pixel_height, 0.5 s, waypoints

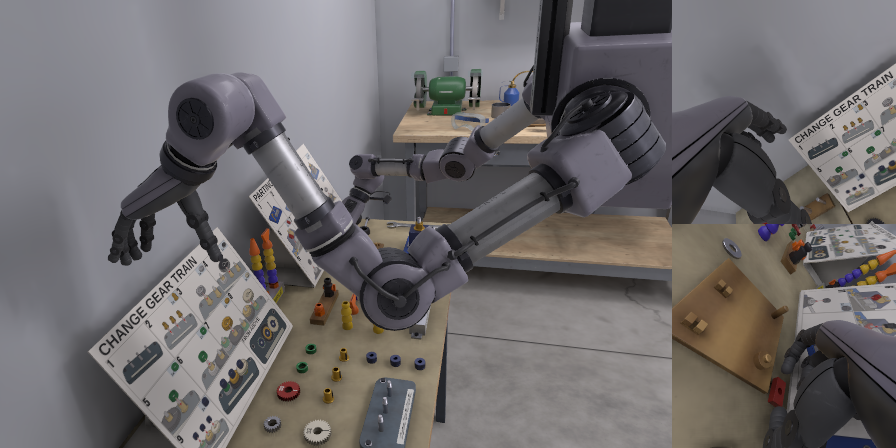R -35 752 1362, -29 95 10, -46 -5 -89, 22, tips 15 21 108, 23 72 110, 5 43 74, -11 40 66, -27 38 59. L -245 322 594, 0 100 0, 96 0 -28, 96, tips 15 12 123, 26 -105 124, 5 -106 125, -16 -106 122, -40 -102 103. Base. Camera 759, -4 45 89, 100 8 0

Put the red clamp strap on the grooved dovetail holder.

R344242001500500500496t500504500i500497500m500500500r500500500l500501500 L176250437 B500500500
